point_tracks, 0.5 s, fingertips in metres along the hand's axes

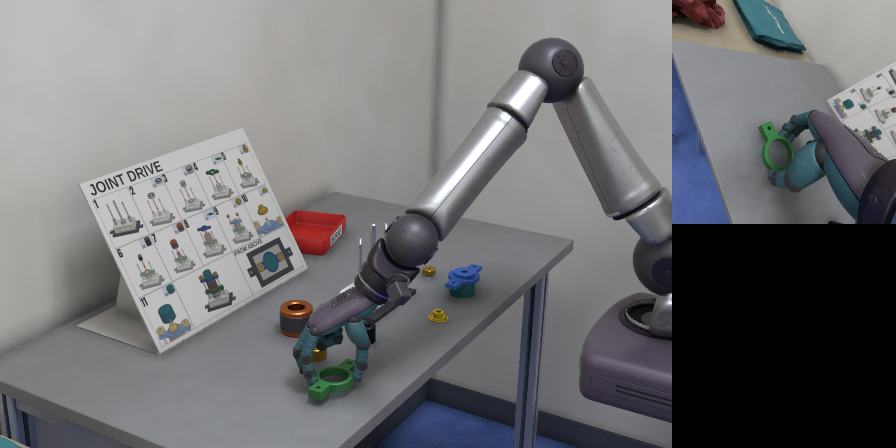R -3 225 1470, 0 94 35, -100 2 -4, 51, tips 15 14 124, 24 80 125, 6 80 125, -10 42 56, -22 42 51. Base. Camera 749, 0 -94 -35
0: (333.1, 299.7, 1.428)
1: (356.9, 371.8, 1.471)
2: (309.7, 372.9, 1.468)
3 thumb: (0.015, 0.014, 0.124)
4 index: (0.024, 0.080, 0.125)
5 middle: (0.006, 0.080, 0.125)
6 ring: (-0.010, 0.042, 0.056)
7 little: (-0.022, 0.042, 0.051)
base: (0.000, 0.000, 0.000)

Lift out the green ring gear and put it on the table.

0: (333.5, 306.2, 1.431)
1: (352.2, 378.0, 1.474)
2: (314.9, 378.9, 1.472)
3 thumb: (0.016, 0.024, 0.123)
4 index: (0.023, 0.075, 0.125)
5 middle: (0.006, 0.073, 0.124)
6 ring: (-0.010, 0.043, 0.056)
7 little: (-0.021, 0.042, 0.051)
